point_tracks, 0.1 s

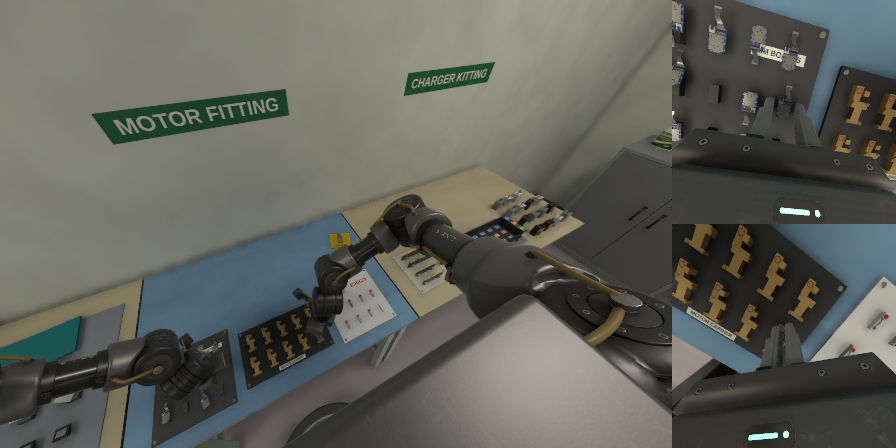R -71 331 740, -23 63 74, 30 -68 67, 6. L -357 425 671, -14 48 87, 89 -31 32, 28. Base. Camera 796, 0 -71 -71
0: (320.1, 310.9, 0.651)
1: (312.2, 327.2, 0.731)
2: (315.0, 319.5, 0.748)
10: (200.7, 368.6, 0.567)
11: (224.3, 361.0, 0.678)
12: (207.3, 369.3, 0.663)
base: (0.000, 0.000, 0.000)

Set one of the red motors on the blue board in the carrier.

0: (317.4, 312.7, 0.650)
1: (309.7, 328.8, 0.731)
2: (312.6, 321.1, 0.748)
10: (201.0, 368.5, 0.566)
11: (224.6, 360.9, 0.678)
12: (207.5, 369.2, 0.663)
